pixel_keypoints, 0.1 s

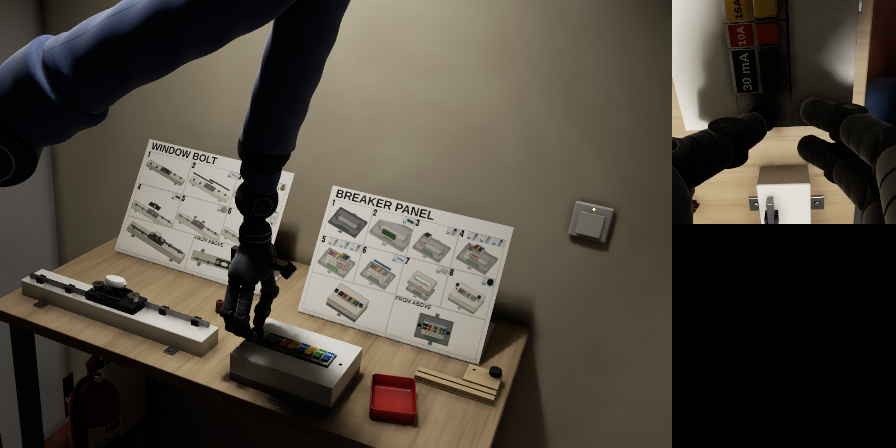R -163 193 1348, -9 90 42, -50 33 -80, 23, tips 0 -24 177, 15 21 179, -15 22 178. Base. Camera 829, 9 -91 -40

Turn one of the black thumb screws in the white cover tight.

R416569505422647498405653508t500502501i500500500m500500500 B500500500
